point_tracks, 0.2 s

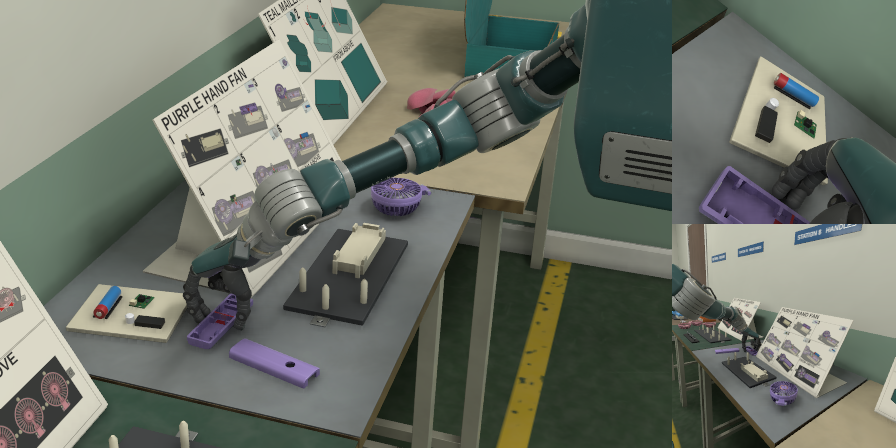R -166 132 1384, -1 88 47, -91 -20 36, 45, tips 15 17 124, 24 76 125, 6 77 125, -10 40 66, -21 39 60. Base. Camera 783, 1 -88 -47
0: (215.1, 241.7, 1.327)
1: (239.2, 320.2, 1.372)
2: (199.7, 309.7, 1.395)
3: (0.015, 0.017, 0.124)
4: (0.024, 0.076, 0.125)
5: (0.006, 0.077, 0.125)
6: (-0.010, 0.040, 0.066)
7: (-0.021, 0.039, 0.060)
base: (0.000, 0.000, 0.000)

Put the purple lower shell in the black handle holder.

0: (215.0, 241.7, 1.327)
1: (236.7, 319.5, 1.373)
2: (202.1, 310.3, 1.394)
3: (0.015, 0.021, 0.124)
4: (0.024, 0.071, 0.125)
5: (0.006, 0.072, 0.125)
6: (-0.010, 0.040, 0.065)
